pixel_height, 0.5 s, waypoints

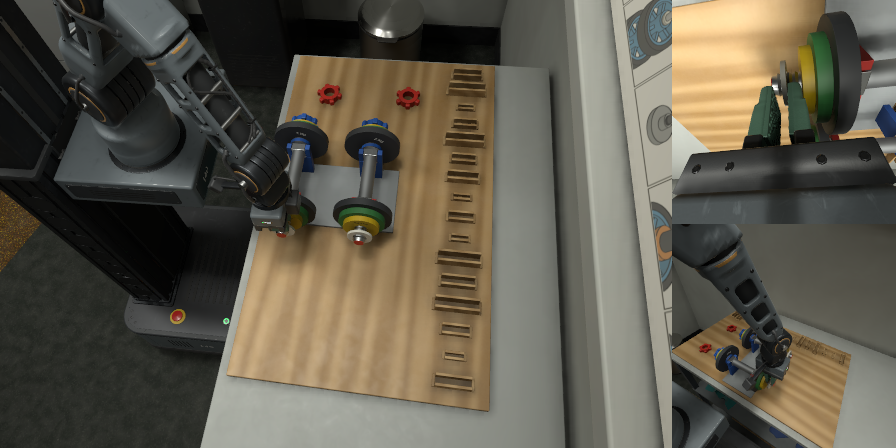R -172 873 461, -1 100 0, 9 0 100, 12. Base. Camera 1006, -7 89 46, 100 7 0

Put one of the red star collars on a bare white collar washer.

R282237158500495500542 B500500500
